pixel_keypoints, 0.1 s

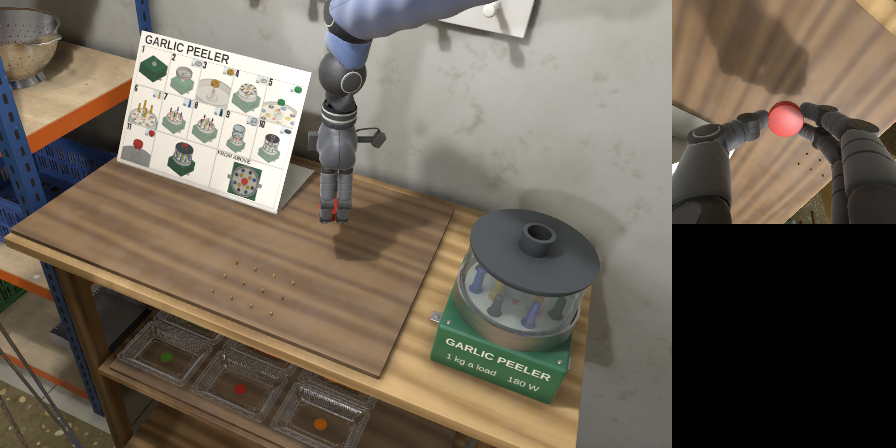R -8 -38 1054, -7 77 64, 7 64 -77, 36, tips 0 -30 176, 15 29 178, -15 29 178. Camera 752, 7 -78 -63

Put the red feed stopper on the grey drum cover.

R522382465515456462517477472t500528489i500477493m500476492
